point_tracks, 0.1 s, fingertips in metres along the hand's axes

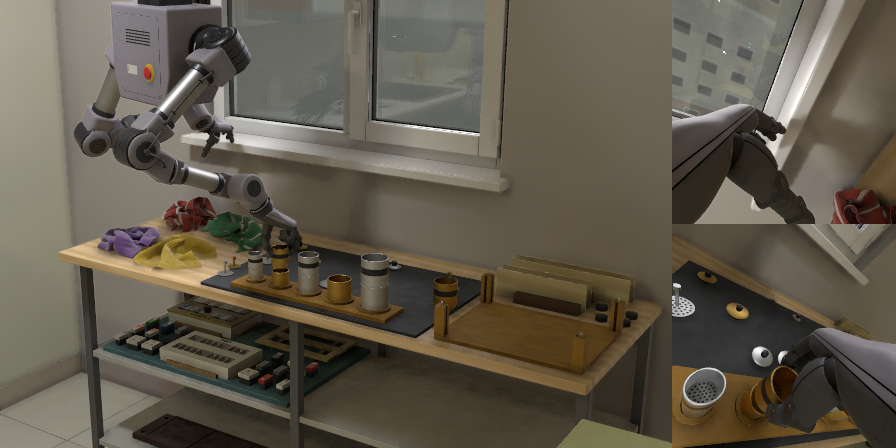R -153 75 2714, -1 96 29, 86 -14 50, 41, tips 15 19 124, 23 75 125, 5 75 125, -12 42 57, -28 39 51. L -388 -255 3259, -21 61 76, -65 49 -58, 96, tips 15 12 123, 26 -105 124, 5 -106 125, -16 -106 122, -40 -102 103. Base. Camera 970, 1 -96 -28
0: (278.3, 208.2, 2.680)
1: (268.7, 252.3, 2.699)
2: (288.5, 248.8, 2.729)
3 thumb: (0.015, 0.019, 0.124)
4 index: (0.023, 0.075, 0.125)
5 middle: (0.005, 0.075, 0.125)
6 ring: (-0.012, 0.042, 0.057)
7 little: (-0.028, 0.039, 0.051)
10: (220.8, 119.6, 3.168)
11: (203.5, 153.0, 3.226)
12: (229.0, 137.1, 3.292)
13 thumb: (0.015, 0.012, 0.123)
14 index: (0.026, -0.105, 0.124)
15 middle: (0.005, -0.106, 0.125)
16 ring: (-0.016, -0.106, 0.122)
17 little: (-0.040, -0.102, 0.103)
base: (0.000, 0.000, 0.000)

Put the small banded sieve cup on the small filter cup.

0: (278.7, 208.9, 2.680)
1: (271.6, 252.6, 2.703)
2: (286.5, 249.9, 2.726)
3 thumb: (0.017, 0.041, 0.119)
4 index: (0.022, 0.062, 0.122)
5 middle: (0.005, 0.064, 0.122)
6 ring: (-0.011, 0.041, 0.057)
7 little: (-0.027, 0.039, 0.051)
10: (220.8, 119.6, 3.167)
11: (203.4, 153.0, 3.225)
12: (228.9, 137.1, 3.292)
